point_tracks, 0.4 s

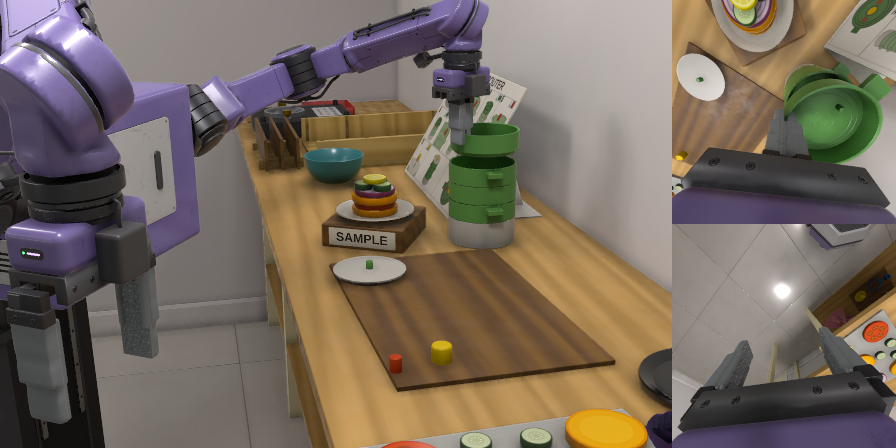R -176 108 639, 3 95 31, 40 -29 87, 94. L 223 -155 1545, 3 95 30, 82 -20 53, 4. Base. Camera 543, -3 -95 -31
0: (77.0, 213.5, 0.602)
1: (43.5, 405.1, 0.590)
2: (142.5, 336.8, 0.689)
10: (460.6, 68.5, 1.508)
11: (464.6, 135.1, 1.551)
12: (454.6, 137.0, 1.538)
base: (0.000, 0.000, 0.000)

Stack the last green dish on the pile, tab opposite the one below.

0: (76.8, 214.2, 0.602)
1: (43.2, 405.9, 0.589)
2: (142.4, 337.5, 0.688)
10: (459.8, 71.4, 1.516)
11: (463.0, 137.6, 1.559)
12: (454.8, 139.3, 1.548)
